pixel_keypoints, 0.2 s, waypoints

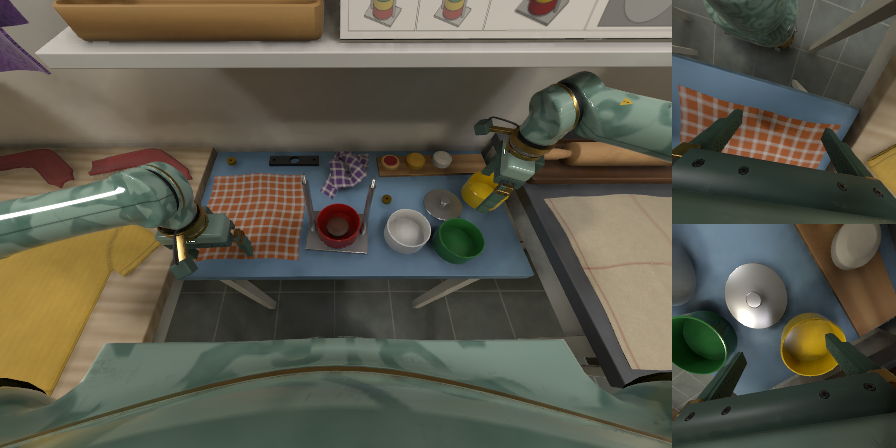R 358 -85 535, 0 48 88, 39 -81 44, 110. L -251 61 489, 0 49 87, -100 5 -3, 110. Base. Camera 504, 0 -48 -88

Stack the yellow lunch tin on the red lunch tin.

R695375537656463533660405528 L354502499355542500415539500 B500500500
